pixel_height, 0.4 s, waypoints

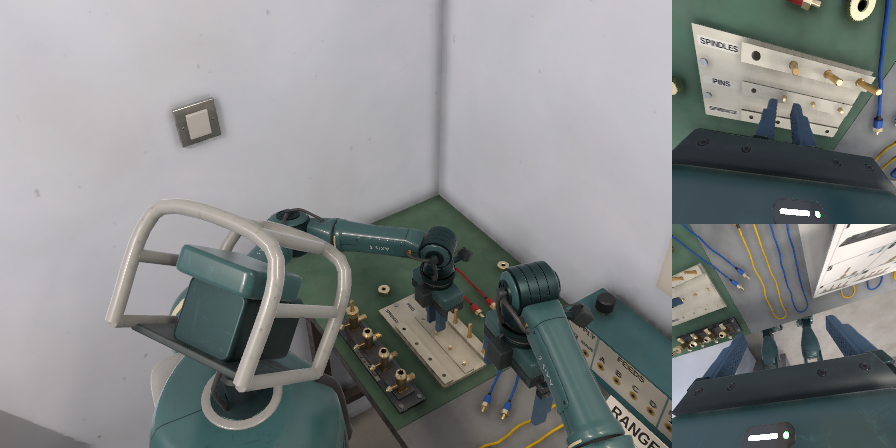R 200 829 594, 0 100 0, 39 0 -92, 110. L 126 1042 916, 0 100 0, 49 0 -87, 20. Base. Camera 1096, -5 64 77, 100 8 0

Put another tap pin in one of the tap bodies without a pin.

R513384267 L435328028500500500500
